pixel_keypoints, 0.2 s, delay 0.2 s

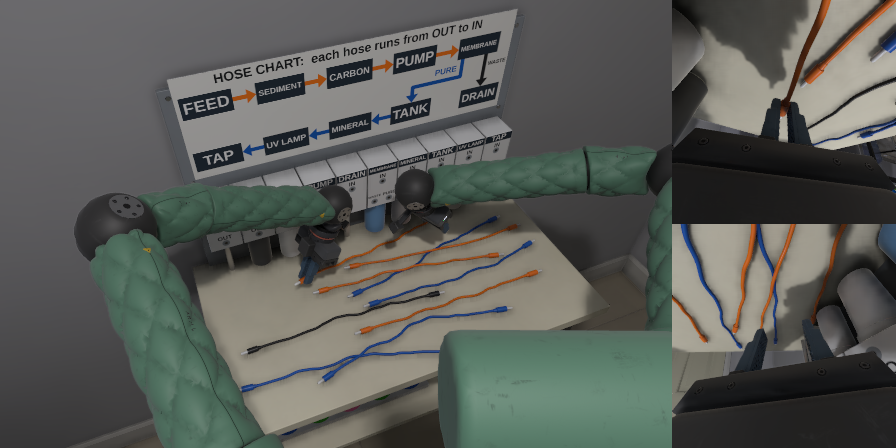R 250 -3 1319, 37 35 86, -71 -48 51, 50. L -73 127 1272, -32 82 47, 60 56 -57, 12. Camera 1827, -3 -70 -71

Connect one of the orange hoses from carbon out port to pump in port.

R570475506593511506571491506 L470509430456575437452567433
